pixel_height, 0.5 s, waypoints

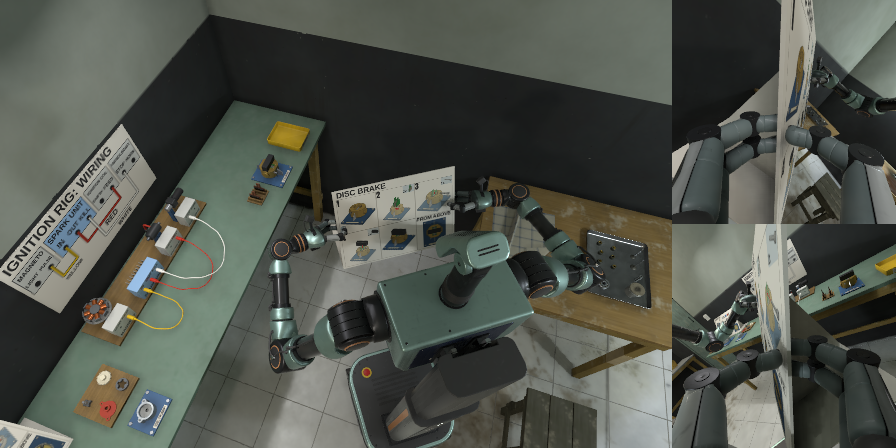R 368 1165 789, -99 13 -3, 4 49 87, 0, tips 0 -10 129, 12 7 130, -12 7 130. L 13 1165 697, 88 13 45, 45 -49 -74, 0, tips 0 10 129, 12 -7 130, -12 -7 130. Base. Camera 1433, -1 85 52, 100 1 0

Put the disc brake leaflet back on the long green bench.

R445203267500500500500t500510493i500492495m500491495 L344226267501499500500t500490493i500508495m500509495 B527571593
